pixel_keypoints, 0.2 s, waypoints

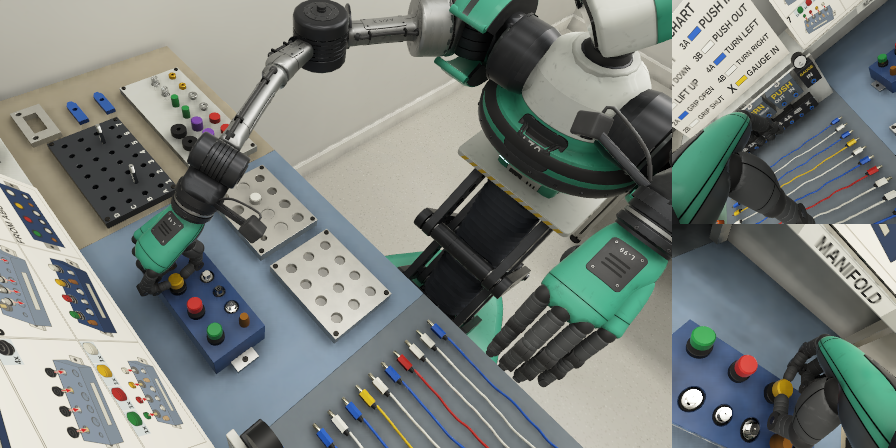R -247 89 712, -13 57 81, -74 49 -47, 8, tips 18 31 106, 18 63 108, 6 45 63, -10 42 56, -22 42 51. L 210 102 497, -13 58 80, 74 -48 47, 96, tips 15 12 123, 21 -106 124, 4 -106 125, -13 -107 122, -28 -104 102. Base. Camera 727, 13 -58 -80

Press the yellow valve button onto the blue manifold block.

R327525506346581503334592508t499503499i501494497m500499501r500500500l501500500 L756555500719597500661690500 B500500500
